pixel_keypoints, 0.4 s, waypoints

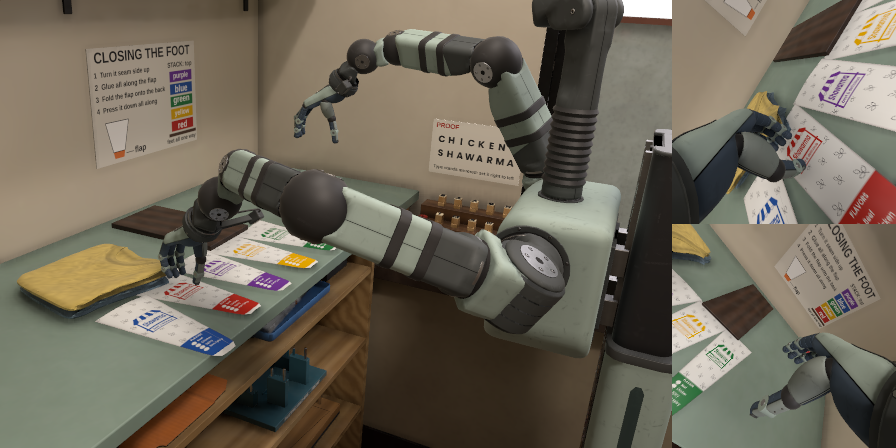R -43 -193 1375, -4 94 35, -90 -19 40, 79, tips 13 -6 104, 18 86 105, 3 86 105, -10 86 102. L -265 90 1125, -8 92 38, 78 29 -55, 31, tips 12 -17 104, 18 -61 105, 3 -61 105, -10 -62 102. Base. Camera 1331, 4 -94 -35

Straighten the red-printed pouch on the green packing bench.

R481284500501372499459363501t500499500i500500500m500501500r500500500 L345495515356592517332578513t500500500i500500500m500500500r500501500 B500501500
